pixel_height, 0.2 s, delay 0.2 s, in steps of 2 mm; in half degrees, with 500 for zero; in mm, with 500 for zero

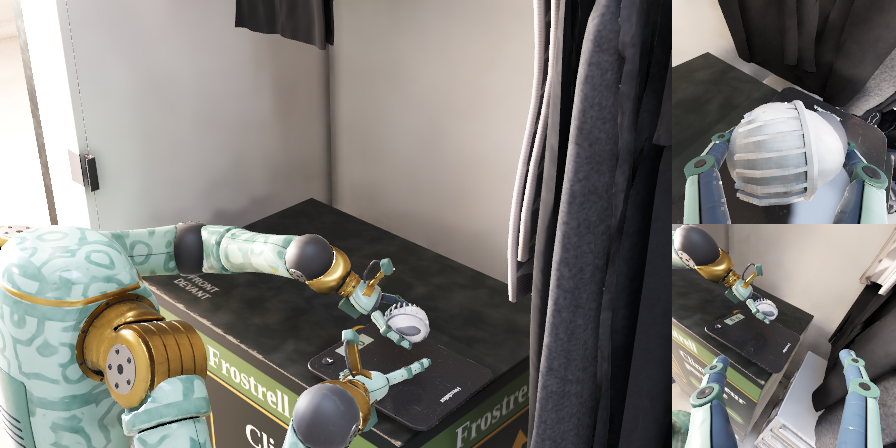R 46 645 888, 38 30 88, 90 -34 -27, 83, tips 0 -50 96, 0 49 97. L 93 730 1104, 81 56 -18, -22 0 -98, 65, tips 0 40 96, 0 -36 97. Camera 1691, -1 46 89, 100 2 0

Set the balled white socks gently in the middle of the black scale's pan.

R384368523500500500500 L413343478500508501485t500494501i500508501
